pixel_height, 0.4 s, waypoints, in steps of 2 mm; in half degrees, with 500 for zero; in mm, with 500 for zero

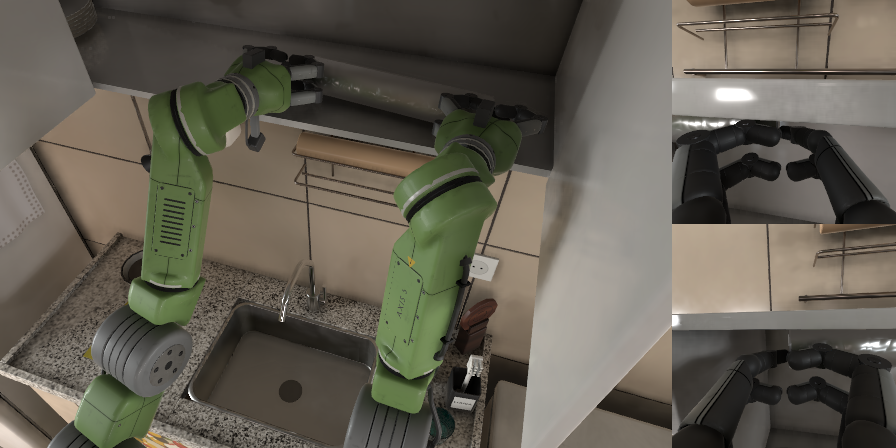R 213 349 548, 44 18 88, -90 0 44, 0, tips 0 0 147, 18 11 109, -18 11 109, -18 -11 109. L -57 348 682, 44 17 88, -89 0 45, 0, tips 0 0 147, 18 -11 108, -18 -11 108, -18 11 108. Camera 2155, 0 72 70, 100 0 0

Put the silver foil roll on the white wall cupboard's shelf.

R498115903500500500500t501504499i500500500m500500501r500500501 L292063903500500500500t500496498i500500500m500500500r500500500
